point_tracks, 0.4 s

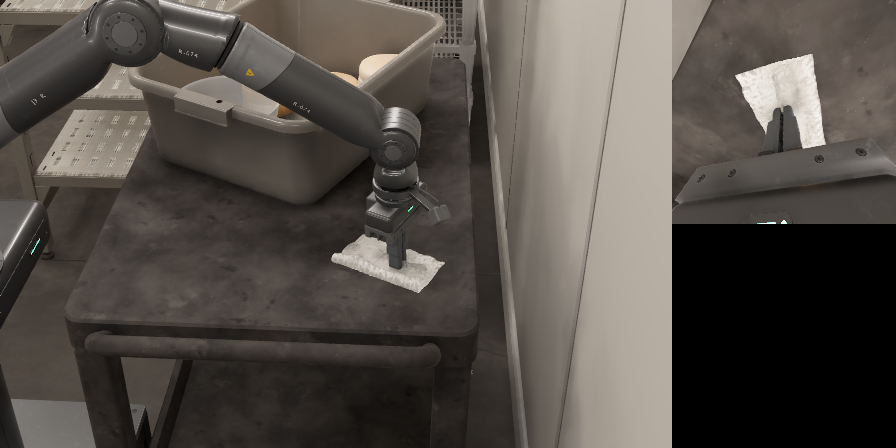R 97 55 1575, 5 80 60, -55 52 -65, 2. Camera 1781, -2 -82 -57
0: (395.3, 195.8, 1.503)
1: (400.2, 253.9, 1.582)
2: (393.0, 261.7, 1.567)

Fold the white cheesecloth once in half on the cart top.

0: (397.3, 173.1, 1.486)
1: (400.5, 234.6, 1.562)
2: (394.3, 241.3, 1.548)
